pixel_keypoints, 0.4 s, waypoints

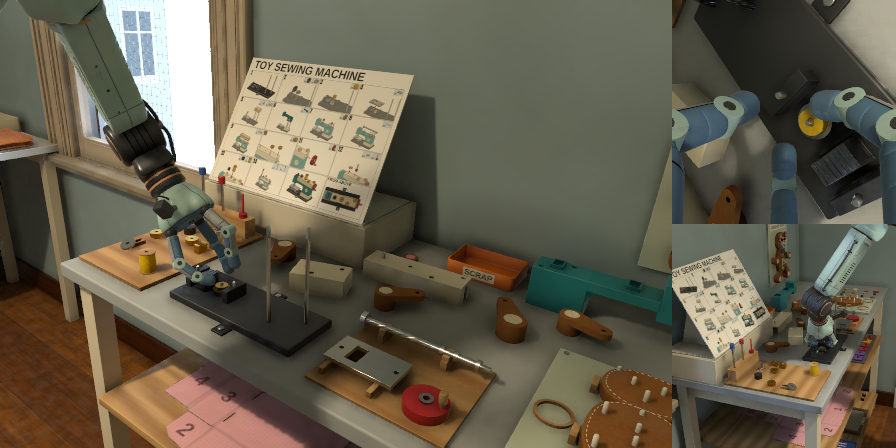R -183 71 838, 55 83 3, -71 45 54, 37, tips 0 -26 147, 23 14 147, -23 13 147. Base. Camera 435, 5 -93 -37

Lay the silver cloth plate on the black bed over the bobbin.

R343428478404501464367542491t500478500i518510500m482511500
